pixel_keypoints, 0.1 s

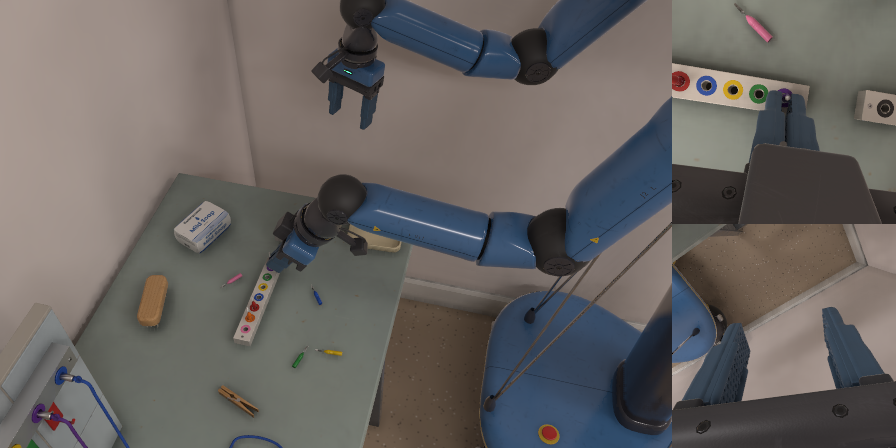R 28 -210 1272, -7 67 74, -82 -46 34, 60. L -102 65 1166, -50 45 74, 27 -73 63, 6. Camera 955, -2 -66 -75

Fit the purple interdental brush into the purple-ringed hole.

R519254500 L473512504445547505439567503
